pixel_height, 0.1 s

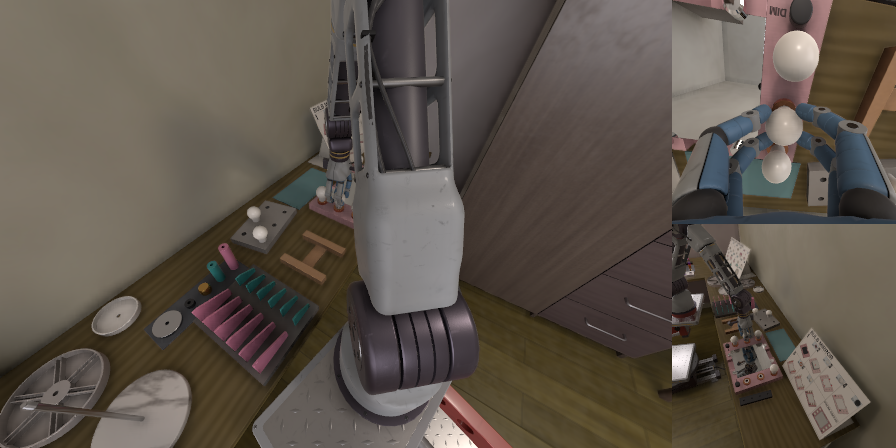R 11 487 602, 0 100 0, -38 0 -92, 26, tips 18 -21 146, 18 21 146, -18 21 146, -18 -20 146. Base. Camera 571, 0 72 70, 100 0 0

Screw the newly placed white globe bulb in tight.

R338196084500555500482t500513495i500482493m500482493r500518493 B500500500
